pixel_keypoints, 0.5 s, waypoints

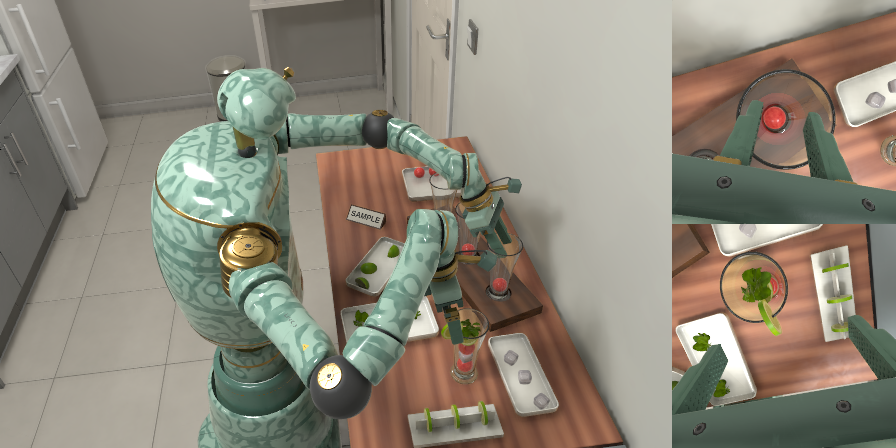R 213 167 1102, 26 73 63, 9 64 -77, 110. L 378 48 1324, 52 77 36, -42 60 -67, 38. Base. Camera 1083, -8 -77 -64

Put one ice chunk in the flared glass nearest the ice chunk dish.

R632566507632608489643654526 L642441481 B500500500
